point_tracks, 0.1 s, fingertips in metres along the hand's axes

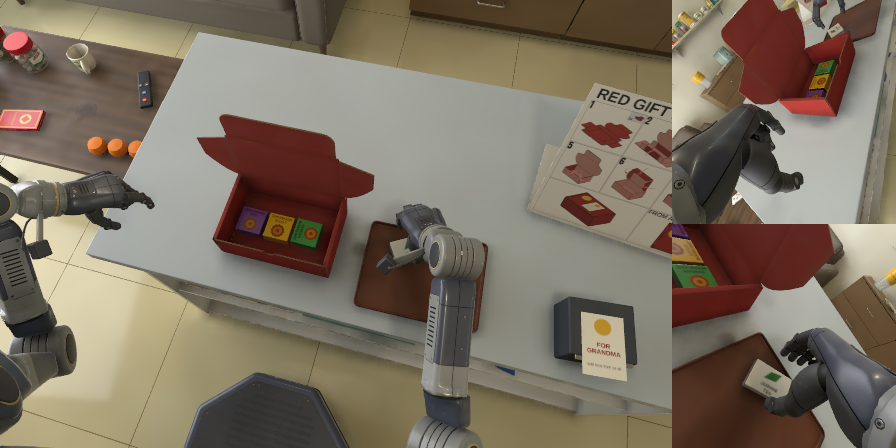R 152 36 930, 5 39 92, -25 -89 39, 64, tips 15 7 125, 21 86 126, 4 86 126, -12 87 121, -27 89 109. L -403 -19 896, 17 32 93, -85 52 -2, 41, tips 15 -8 124, 15 -85 125, 7 -44 74, -10 -40 66, -21 -39 59. Base. Camera 952, -4 -39 -92
0: (415.6, 216.7, 0.820)
1: (415.4, 259.2, 0.913)
2: (402.7, 222.3, 0.947)
3 thumb: (0.015, 0.007, 0.125)
4 index: (0.021, 0.086, 0.126)
5 middle: (0.004, 0.086, 0.126)
6 ring: (-0.012, 0.087, 0.121)
7 little: (-0.027, 0.089, 0.109)
10: (90.5, 190.3, 0.784)
11: (117.9, 221.8, 0.895)
12: (144.7, 205.5, 0.897)
13 thumb: (0.015, -0.008, 0.124)
14 index: (0.015, -0.085, 0.125)
15 middle: (0.007, -0.044, 0.074)
16 ring: (-0.010, -0.040, 0.066)
17 little: (-0.021, -0.039, 0.059)
base: (0.000, 0.000, 0.000)

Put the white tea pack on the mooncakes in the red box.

0: (414.5, 219.6, 0.829)
1: (414.6, 261.4, 0.923)
2: (402.1, 224.6, 0.956)
3 thumb: (0.015, 0.008, 0.125)
5 middle: (0.004, 0.087, 0.126)
6 ring: (-0.012, 0.087, 0.122)
10: (90.3, 190.4, 0.784)
11: (117.9, 221.8, 0.895)
12: (144.5, 205.6, 0.897)
15 middle: (0.007, -0.043, 0.074)
16 ring: (-0.010, -0.041, 0.066)
